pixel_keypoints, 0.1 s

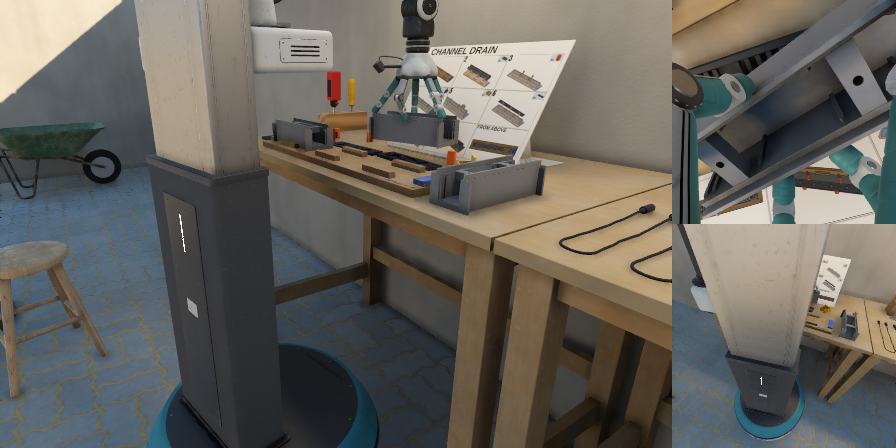R 204 -287 1153, 1 94 34, 71 -24 66, 70, tips 0 -44 147, 104 -34 137, 25 34 146, -25 34 146, -105 -35 136. Base. Camera 1100, -1 -94 -34

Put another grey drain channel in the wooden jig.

R579262500568336504586333496t500521493i495502504m495485495r505483495l506503504 B497502500
